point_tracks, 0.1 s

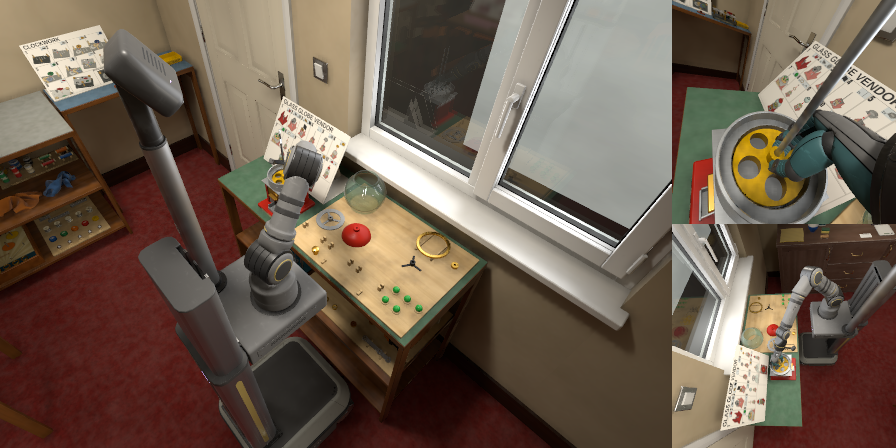R -194 -189 1475, -34 61 71, 9 -73 67, 12, tips 10 25 104, 19 49 105, 5 49 105. Base. Camera 1920, 0 -68 -74
0: (292.9, 150.5, 1.390)
1: (284.0, 176.5, 1.464)
2: (285.4, 171.2, 1.486)
3: (0.010, 0.025, 0.104)
4: (0.019, 0.049, 0.105)
5: (0.005, 0.049, 0.105)
base: (0.000, 0.000, 0.000)

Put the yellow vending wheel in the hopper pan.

0: (292.9, 151.2, 1.391)
1: (284.1, 176.2, 1.469)
2: (285.1, 172.9, 1.483)
3: (0.018, 0.041, 0.099)
4: (0.017, 0.038, 0.101)
5: (0.005, 0.043, 0.103)
